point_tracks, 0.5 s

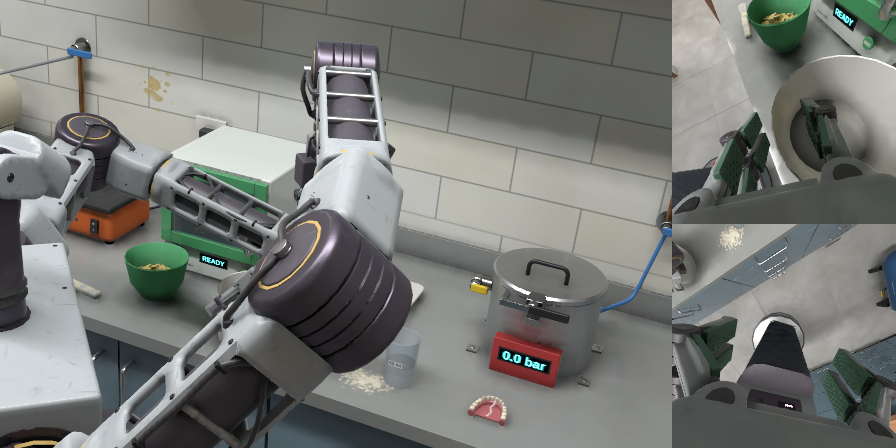R -8 34 1191, -8 91 41, 35 42 -84, 112. L -186 151 1674, -58 47 66, 60 -30 74, 53. Camera 929, 8 -91 -42
0: (336.1, 161.4, 1.142)
1: (311.3, 228.0, 1.247)
2: (347.1, 273.9, 1.136)
10: (266.5, 278.9, 1.595)
11: (244.1, 300.6, 1.701)
12: (216.1, 315.6, 1.647)

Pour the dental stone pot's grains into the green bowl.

0: (336.0, 161.5, 1.141)
1: (311.2, 228.0, 1.247)
2: (347.1, 274.0, 1.136)
10: (266.5, 259.7, 1.581)
11: (244.5, 285.2, 1.686)
12: (216.2, 299.2, 1.631)
